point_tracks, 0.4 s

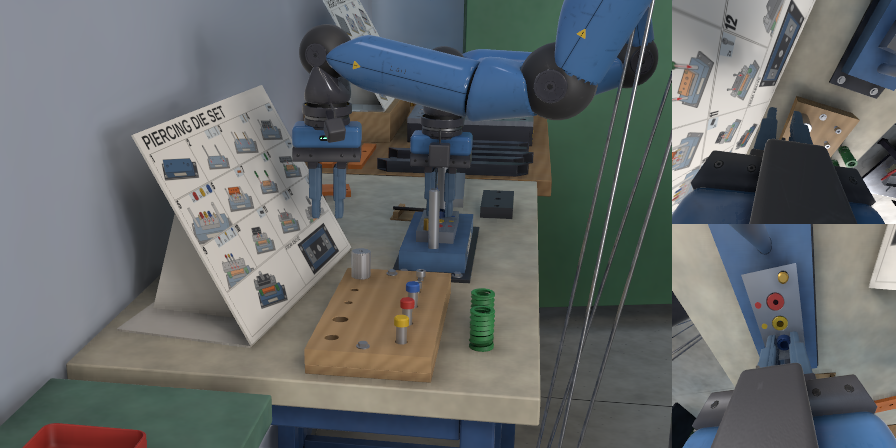R 169 -26 1661, 0 96 29, -98 -5 17, 19. L -12 -23 1467, 1 96 29, 100 1 -6, 22. Base. Camera 513, -1 -96 -28
0: (440.8, 134.4, 1.626)
1: (450.7, 207.4, 1.657)
2: (426.8, 206.2, 1.664)
10: (326.2, 124.8, 1.433)
11: (341.4, 207.2, 1.466)
12: (312.3, 206.8, 1.468)
base: (0.000, 0.000, 0.000)

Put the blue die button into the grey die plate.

0: (440.7, 134.6, 1.627)
1: (455.2, 207.9, 1.656)
2: (422.1, 206.3, 1.665)
10: (325.9, 124.8, 1.433)
11: (341.2, 207.2, 1.466)
12: (312.1, 206.9, 1.468)
